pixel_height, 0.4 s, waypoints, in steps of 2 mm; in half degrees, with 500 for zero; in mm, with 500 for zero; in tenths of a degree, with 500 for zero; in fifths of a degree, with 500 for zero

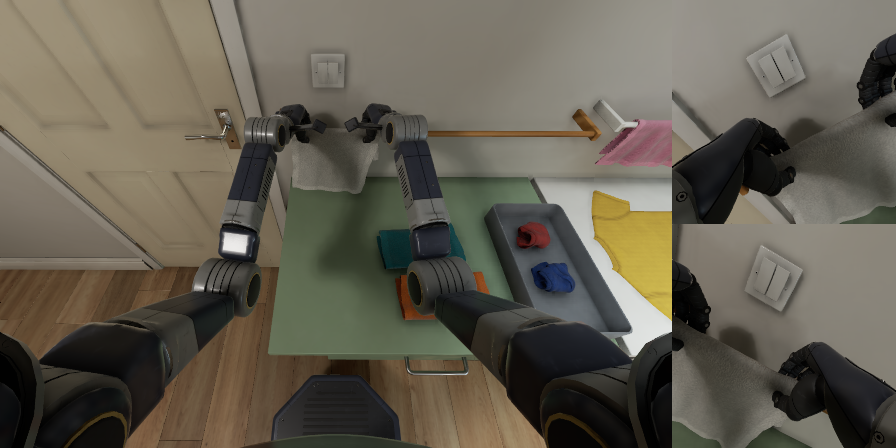R 83 489 644, -20 91 37, 0 -38 93, 18, tips 15 32 123, 21 65 125, 4 65 126, -13 63 122, -27 62 109. L -83 491 644, 21 90 38, 0 39 -92, 18, tips 15 -32 124, 21 -66 125, 4 -65 125, -13 -63 123, -27 -64 110. Base. Head 0 55. Camera 1558, 0 82 57, 100 0 0

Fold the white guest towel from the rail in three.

R365133535501500500485t501507498i500495499m500498499r500498499l500500500 L305133534501500500485t500494499i500504499m500501500r500502499l500502500 B500500500
